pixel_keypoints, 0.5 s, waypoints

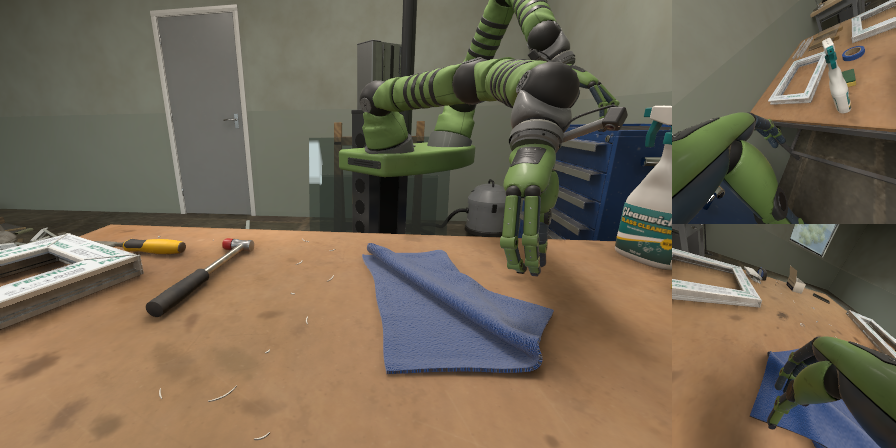R 265 48 466, 11 98 17, -73 20 -66, 30, tips 15 18 147, 23 64 144, 6 64 143. L 610 -255 905, 2 96 29, -58 -23 78, 118, tips 15 27 141, 23 -110 144, 6 -110 144. Camera 261, -2 -96 -29

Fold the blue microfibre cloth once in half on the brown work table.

R701487513707606518697628507t500500499i500500500m500500500 L741278500705352500763353500
